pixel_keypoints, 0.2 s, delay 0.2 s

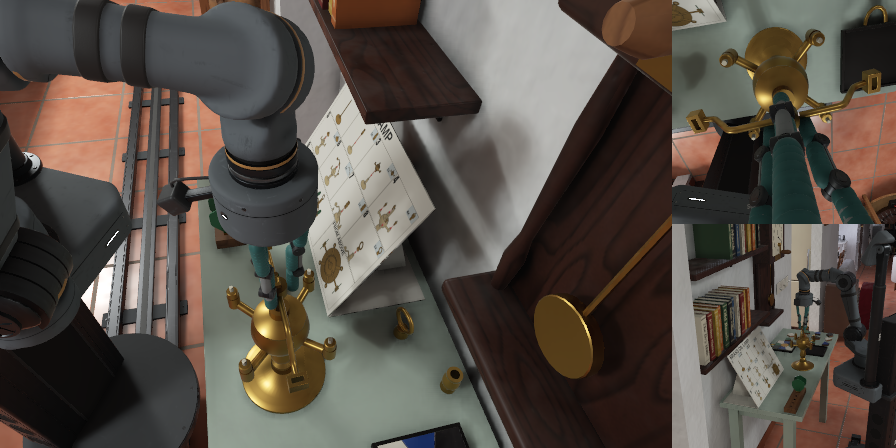R -75 77 553, -4 66 75, 73 53 -42, 26. Base. Camera 726, 5 -66 -75

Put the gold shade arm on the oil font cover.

R435523549432598537450622545
